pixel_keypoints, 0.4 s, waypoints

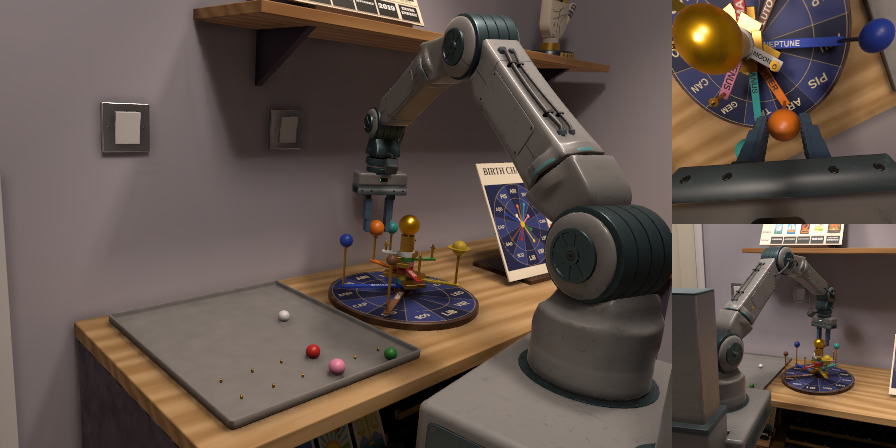R 90 4 1260, -6 97 22, -97 0 -25, 34. Base. Camera 423, 6 -97 -22

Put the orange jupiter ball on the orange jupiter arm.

R543424501554504502525503499 B500500500
